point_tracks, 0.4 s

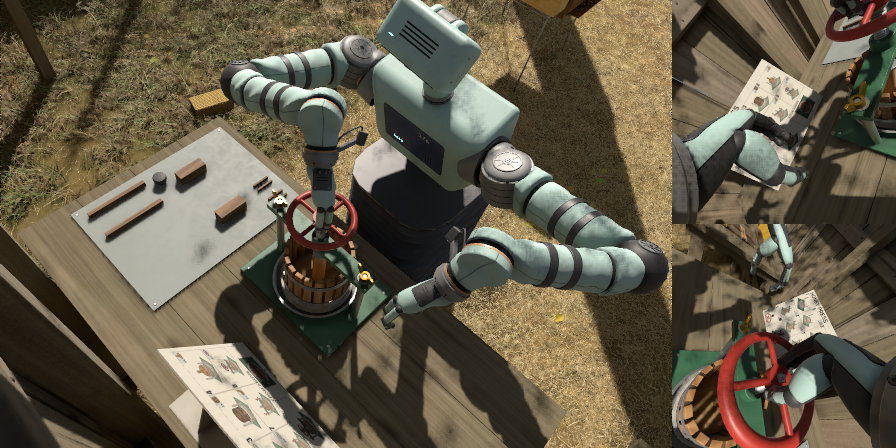R -24 -13 928, -8 55 83, 1 83 -55, 27, tips 13 18 104, 17 58 105, 3 59 105. L 122 161 848, -8 55 83, 93 -26 25, 43, tips 13 -12 105, 17 -67 105, 4 -67 105. Base. Camera 1042, 8 -55 -83
0: (326.5, 177.5, 0.828)
1: (322.7, 206.6, 0.941)
2: (322.5, 226.6, 0.914)
3: (0.013, 0.018, 0.104)
4: (0.017, 0.058, 0.105)
5: (0.003, 0.059, 0.105)
10: (418.5, 284.0, 0.748)
11: (419.3, 308.4, 0.856)
12: (387.4, 319.3, 0.840)
13: (0.013, -0.012, 0.105)
14: (0.017, -0.067, 0.105)
15: (0.004, -0.067, 0.105)
base: (0.000, 0.000, 0.000)

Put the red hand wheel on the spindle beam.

0: (326.5, 177.5, 0.828)
1: (322.6, 209.2, 0.937)
2: (322.5, 223.8, 0.918)
3: (0.013, 0.017, 0.104)
4: (0.018, 0.059, 0.105)
5: (0.003, 0.060, 0.105)
10: (418.3, 284.1, 0.748)
11: (419.3, 308.5, 0.856)
12: (387.2, 319.4, 0.840)
13: (0.013, -0.011, 0.105)
14: (0.017, -0.068, 0.105)
15: (0.004, -0.068, 0.105)
